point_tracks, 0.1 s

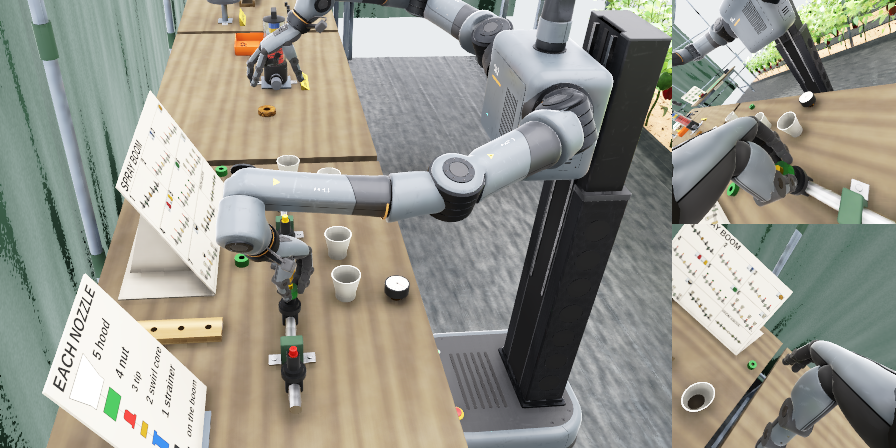R -149 -367 1615, -2 81 59, -98 10 -17, 96, tips 17 -13 122, 29 106 123, 6 107 125, -13 40 69. L -78 118 1158, -1 82 57, -55 47 -69, 17, tips 17 -30 123, 25 -59 123, 6 -68 125, -14 -43 56. Base. Camera 1716, 2 -82 -57
0: (274.2, 30.6, 1.544)
1: (298.6, 76.2, 1.624)
2: (252.8, 78.8, 1.605)
3: (0.017, -0.013, 0.122)
4: (0.029, 0.106, 0.123)
5: (0.006, 0.107, 0.125)
6: (-0.013, 0.040, 0.069)
10: (290.2, 234.6, 1.090)
11: (285.7, 294.0, 1.145)
12: (297.9, 283.0, 1.171)
13: (0.017, -0.030, 0.123)
14: (0.025, -0.059, 0.123)
15: (0.006, -0.068, 0.125)
16: (-0.014, -0.043, 0.056)
base: (0.000, 0.000, 0.000)

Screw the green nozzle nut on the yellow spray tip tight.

0: (272.8, 31.4, 1.546)
1: (297.3, 76.9, 1.626)
2: (251.5, 79.6, 1.606)
3: (0.017, -0.010, 0.123)
4: (0.029, 0.104, 0.124)
5: (0.006, 0.104, 0.125)
6: (-0.013, 0.040, 0.068)
10: (288.3, 232.9, 1.092)
11: (285.9, 289.9, 1.153)
12: (293.1, 283.5, 1.168)
13: (0.013, -0.049, 0.116)
14: (0.025, -0.054, 0.121)
15: (0.006, -0.053, 0.119)
16: (-0.013, -0.043, 0.056)
